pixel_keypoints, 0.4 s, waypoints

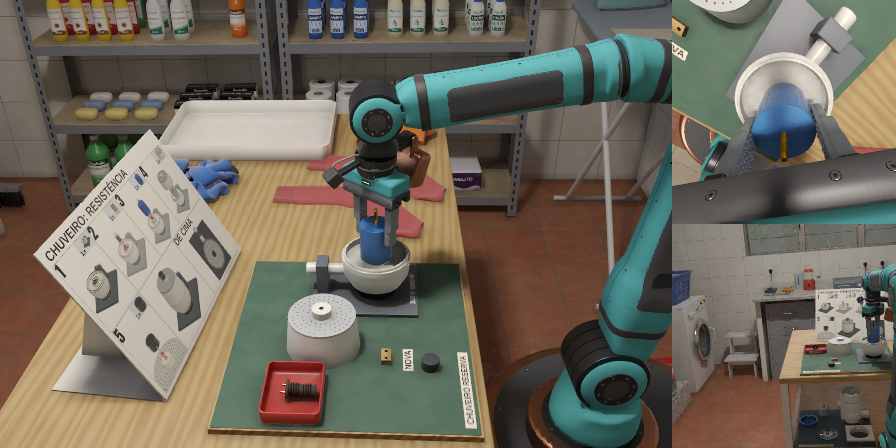R 69 13 1231, 3 85 53, -72 -35 60, 55. Camera 805, -3 -85 -53

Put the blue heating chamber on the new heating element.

R539418500558524496520496504
